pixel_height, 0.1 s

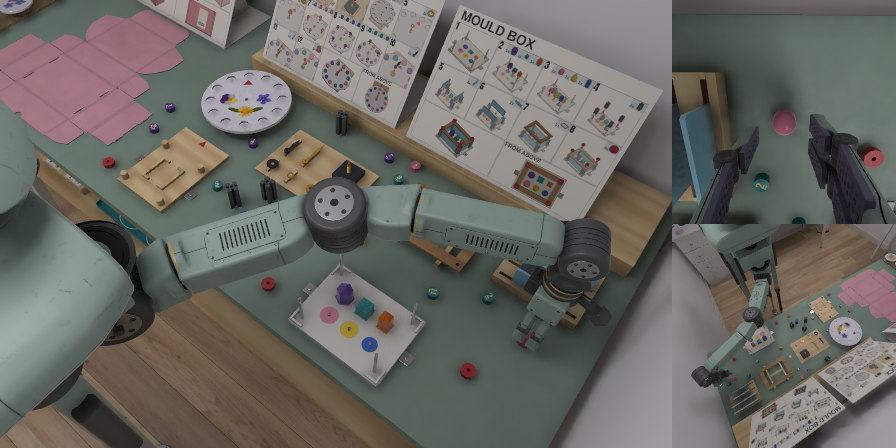R 352 921 439, -1 100 0, -63 0 -78, 50. Base. Camera 987, 0 81 58, 100 0 0

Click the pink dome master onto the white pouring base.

R533325061500500500500
